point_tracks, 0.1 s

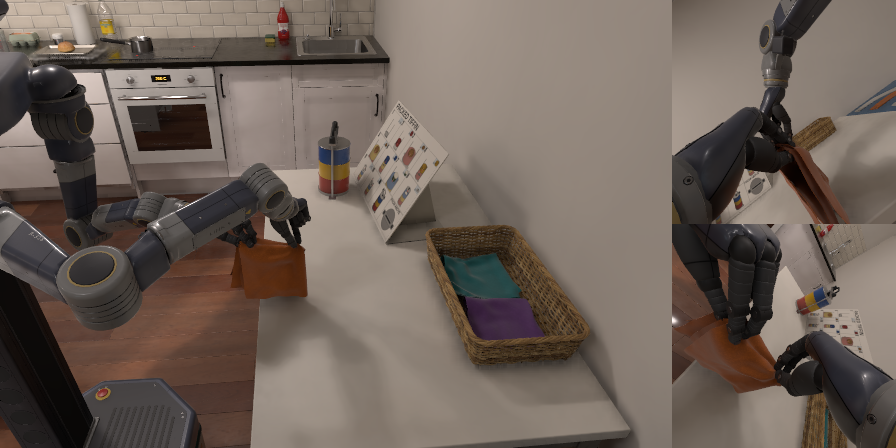R -93 40 1020, 28 78 55, -8 -56 83, 0, tips 17 45 122, 24 55 125, 6 55 125, -10 43 56, -22 41 51. L -192 38 1011, 77 61 20, -60 58 54, 0, tips 15 -37 125, 24 -50 126, 9 -51 126, -10 -43 56, -22 -42 51. Base. Camera 1604, 0 -83 -55
0: (273.7, 196.7, 0.954)
1: (293.0, 243.7, 1.012)
2: (293.0, 238.3, 1.029)
3: (0.017, 0.045, 0.122)
4: (0.024, 0.055, 0.125)
5: (0.006, 0.055, 0.125)
6: (-0.010, 0.043, 0.056)
7: (-0.022, 0.041, 0.051)
10: (202.4, 206.6, 0.987)
11: (245.3, 242.9, 1.017)
12: (249.9, 237.8, 1.006)
13: (0.015, -0.037, 0.125)
14: (0.024, -0.050, 0.126)
15: (0.009, -0.051, 0.126)
16: (-0.010, -0.043, 0.056)
17: (-0.022, -0.042, 0.051)
base: (0.000, 0.000, 0.000)

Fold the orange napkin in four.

0: (273.7, 196.8, 0.954)
1: (293.0, 243.7, 1.012)
2: (293.0, 238.4, 1.029)
3: (0.017, 0.059, 0.116)
4: (0.022, 0.047, 0.122)
5: (0.006, 0.048, 0.121)
7: (-0.021, 0.041, 0.052)
10: (202.4, 206.7, 0.987)
11: (245.3, 243.0, 1.017)
12: (249.8, 237.9, 1.006)
13: (0.018, -0.062, 0.116)
14: (0.021, -0.039, 0.121)
15: (0.005, -0.039, 0.120)
17: (-0.021, -0.041, 0.052)
